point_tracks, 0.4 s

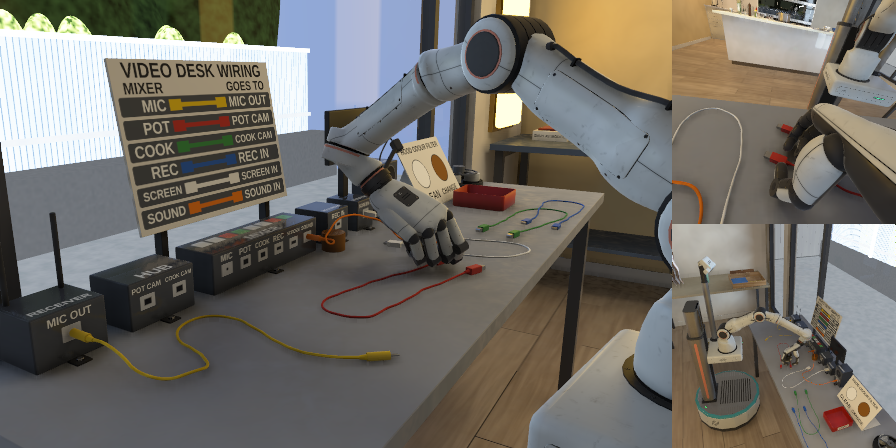R 206 75 1183, 32 81 49, 66 18 -73, 13, tips 24 43 155, 24 91 156, 9 62 106, -14 57 93, -30 56 84. Base. Camera 372, 0 -97 -25
0: (422.8, 211.0, 1.125)
1: (431.4, 258.3, 1.195)
2: (444.1, 262.0, 1.171)
3: (0.024, 0.043, 0.155)
4: (0.024, 0.091, 0.156)
5: (0.009, 0.062, 0.106)
6: (-0.014, 0.057, 0.093)
7: (-0.030, 0.056, 0.084)
base: (0.000, 0.000, 0.000)

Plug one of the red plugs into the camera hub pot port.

0: (423.4, 217.0, 1.129)
1: (432.0, 263.7, 1.199)
2: (444.6, 267.4, 1.176)
3: (0.024, 0.042, 0.155)
